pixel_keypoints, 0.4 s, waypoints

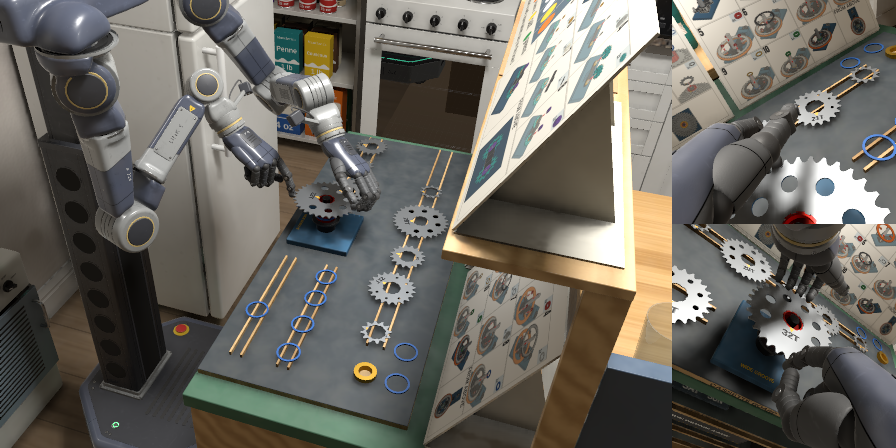R -152 -74 1413, -3 81 59, 89 29 -35, 0, tips 33 78 94, 28 110 121, 6 40 64, -10 37 59, -22 38 55. L 8 -34 1382, -17 93 32, -86 -30 42, 0, tips 64 -96 80, 23 -80 105, 4 -85 111, -14 -78 106, -31 -69 91. Base. Camera 899, 3 -80 -61

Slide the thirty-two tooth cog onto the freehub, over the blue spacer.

R422374500423448500431451499t500500499i504514493m500500500r500500501l500500500 L510388500497472500505476500t500499499i500500500m500507498r501503500l500500500 B500500500
